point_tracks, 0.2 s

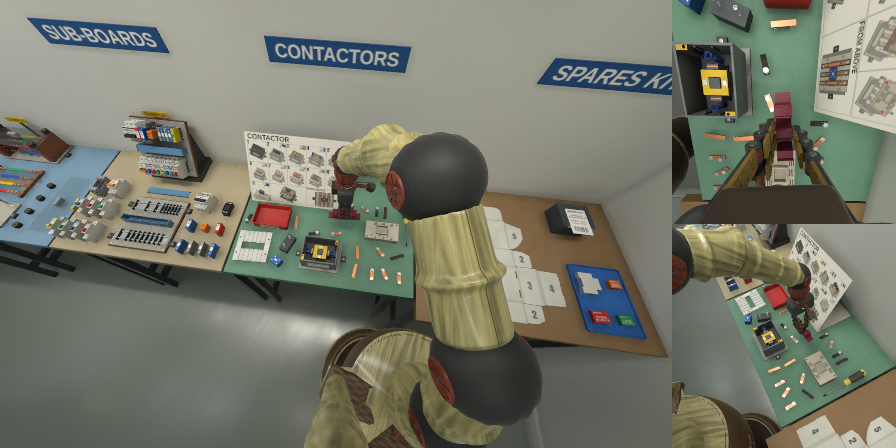R 33 -49 923, 0 46 89, 7 -88 46, 26. Camera 929, 0 -47 -88
0: (344.7, 192.0, 0.816)
1: (343.2, 215.4, 0.912)
2: (343.9, 205.1, 0.933)

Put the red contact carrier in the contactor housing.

0: (334.6, 203.1, 0.795)
1: (334.1, 225.5, 0.891)
2: (335.2, 216.0, 0.911)
